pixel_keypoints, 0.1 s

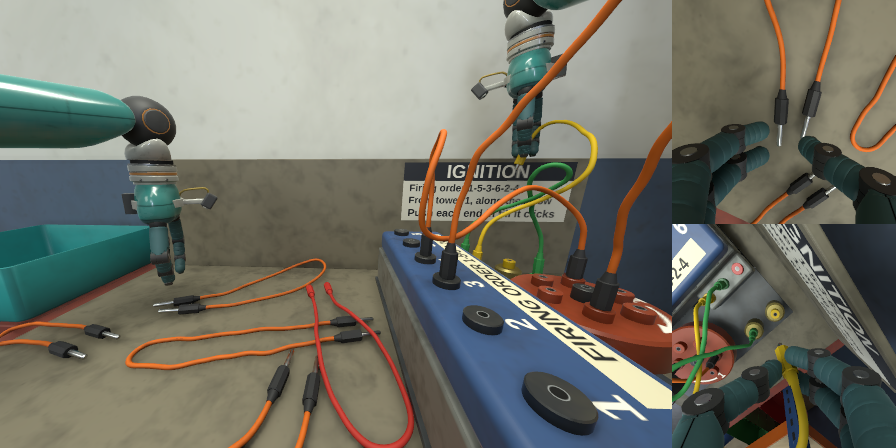R 341 -138 405, 14 97 22, 64 -26 72, 1, tips 0 -9 145, 12 9 147, -12 10 147. L -285 79 385, -1 98 22, 47 20 -86, 23, tips 0 21 146, 12 -20 147, -12 -20 147. Base. Head -4 13. Camera 1072, 0 -97 -23

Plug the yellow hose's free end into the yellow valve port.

R680304502690408501689406491t500516492i500480489m500485494 L331489531341595537343580522t500500500i500500500m500500500 B500500500
